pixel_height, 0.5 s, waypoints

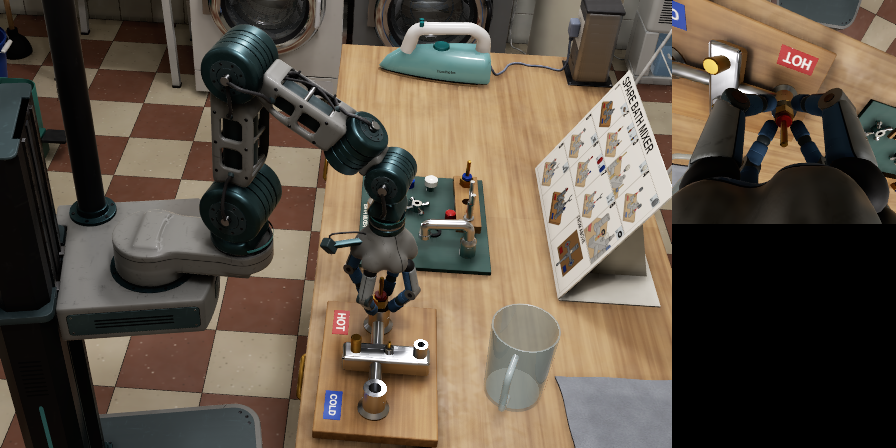R 112 1129 1187, 0 100 0, 51 0 86, 34, tips 0 -26 158, 26 0 158, 0 27 158, -26 0 158. Base. Camera 1221, 2 63 77, 100 -3 0

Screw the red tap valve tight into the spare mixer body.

R378296092500413500472t500512499i494500499m500489500r506500500 B500500500
